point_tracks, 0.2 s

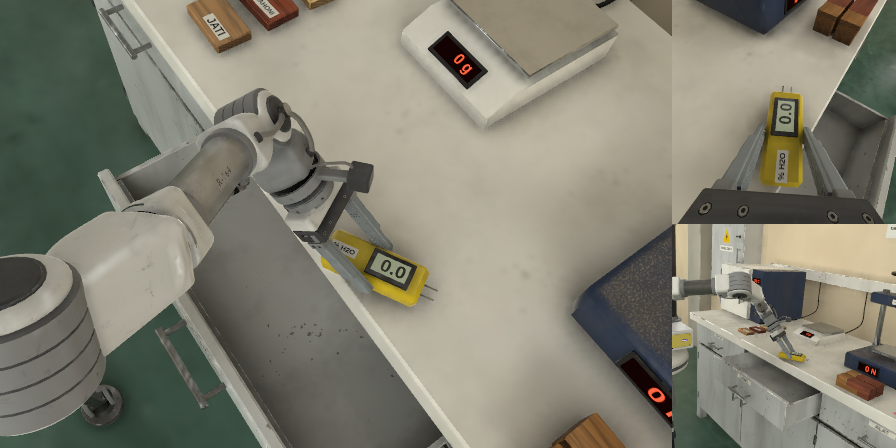R 45 49 813, 54 61 58, -43 79 -44, 51. Camera 1632, 5 -46 -88
0: (318.3, 201.6, 0.744)
1: (383.0, 239.7, 0.829)
2: (359.7, 286.6, 0.798)

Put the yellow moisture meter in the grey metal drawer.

0: (311.0, 195.2, 0.721)
1: (376.8, 238.3, 0.804)
2: (356.0, 279.8, 0.777)
